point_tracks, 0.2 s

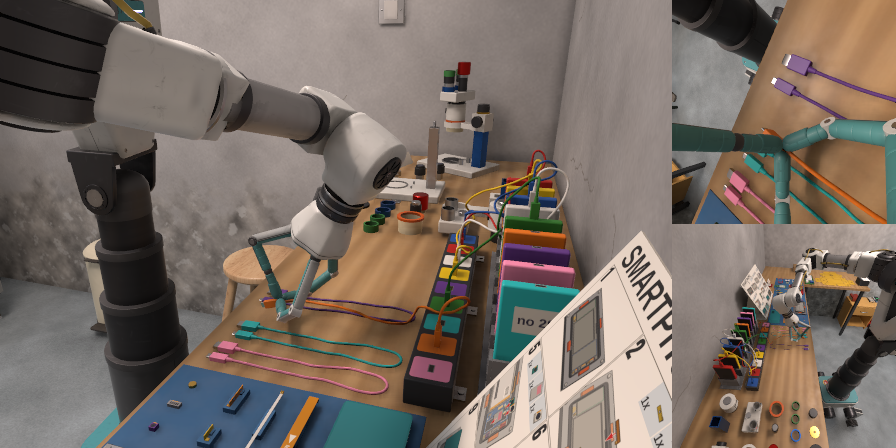R -93 132 760, -45 74 50, 80 58 -14, 3, tips 0 -8 166, 6 2 168, -9 3 167. Base. Camera 409, -1 -93 -36
0: (307.2, 253.6, 0.701)
1: (267.8, 305.3, 0.762)
2: (279.6, 314.5, 0.759)
3: (0.000, -0.008, 0.166)
4: (0.006, 0.002, 0.168)
5: (-0.009, 0.003, 0.167)
base: (0.000, 0.000, 0.000)

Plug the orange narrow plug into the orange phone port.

0: (306.6, 239.3, 0.693)
1: (267.4, 293.1, 0.754)
2: (277.9, 301.2, 0.751)
3: (0.000, -0.007, 0.165)
4: (-0.002, -0.001, 0.164)
5: (-0.002, 0.001, 0.164)
